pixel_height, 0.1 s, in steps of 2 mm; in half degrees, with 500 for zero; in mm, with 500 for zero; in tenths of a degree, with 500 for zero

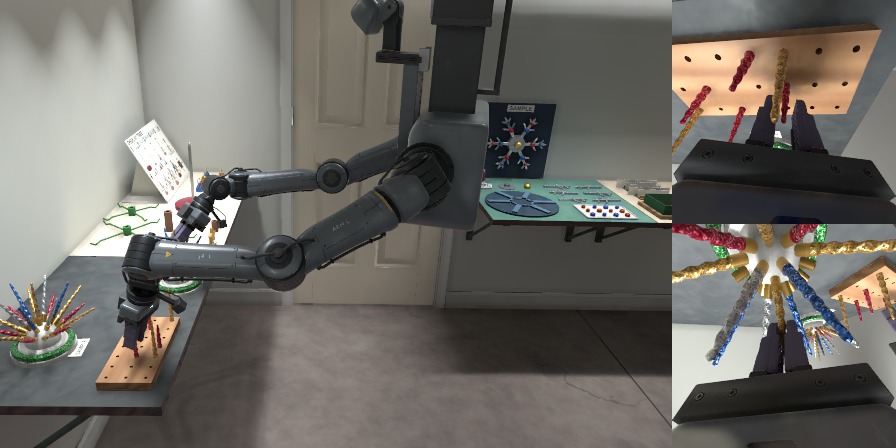R -456 690 1459, -55 69 -47, 65 1 -76, 10. L -452 762 1081, -27 96 7, -23 1 -97, 23. Base. Camera 1594, 1 39 92, 100 -3 0

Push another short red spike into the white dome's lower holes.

R173244451499500499490 L133341413499500500500 B500500500
